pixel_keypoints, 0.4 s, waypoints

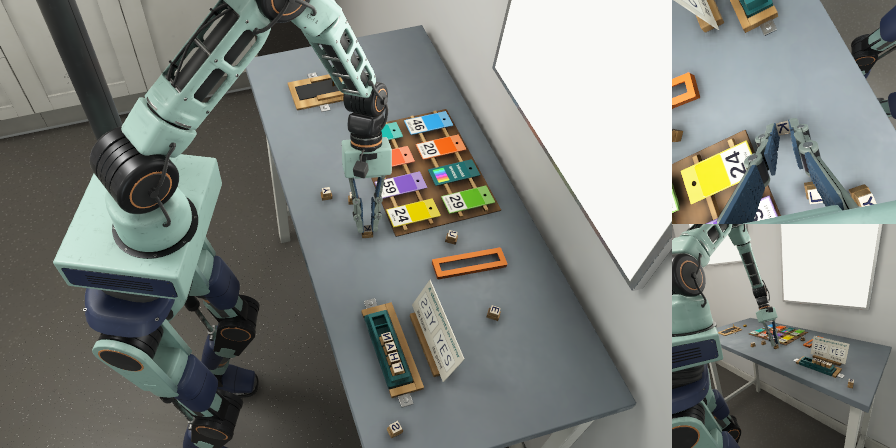R 67 -6 1428, 4 85 53, -100 8 -6, 17. Base. Camera 1199, 0 -58 -82

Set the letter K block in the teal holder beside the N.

R530403476538479477524481477 B500500500
